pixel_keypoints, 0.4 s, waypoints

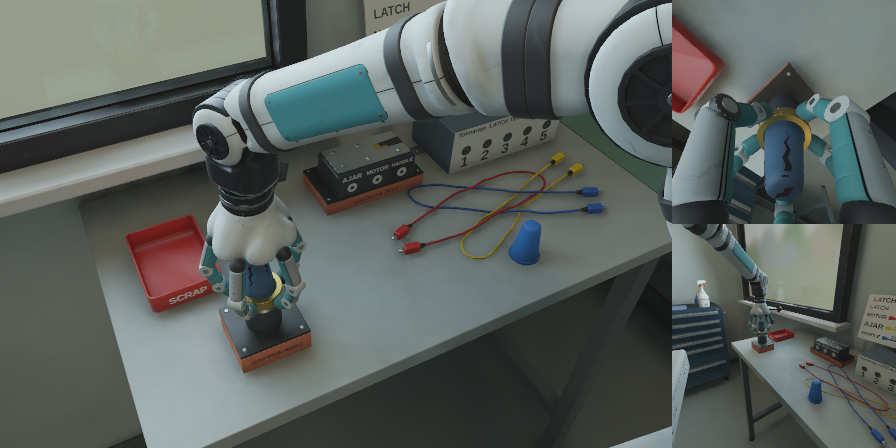R -99 81 786, 0 73 69, 34 65 -68, 52, tips 0 -34 146, 33 -10 146, 20 28 146, -19 27 146, -32 -10 146. Base. Camera 702, 0 -73 -69

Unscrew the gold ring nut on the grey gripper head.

R415490500417561502430625497t500499500i501500500m500500501r500501500l500499500 B500500500
